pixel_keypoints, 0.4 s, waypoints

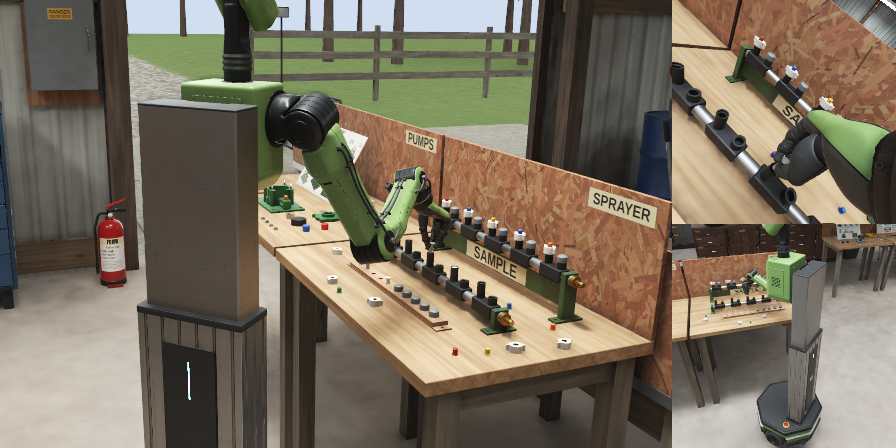R 265 55 2159, -2 96 27, 80 -15 59, 2, tips 15 38 124, 24 53 125, 6 57 126, -10 42 58. Base. Camera 743, 2 -96 -27

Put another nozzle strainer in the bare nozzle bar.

R594471501591534502594533500t499505498i500499500m501497498r500500501 B500500500
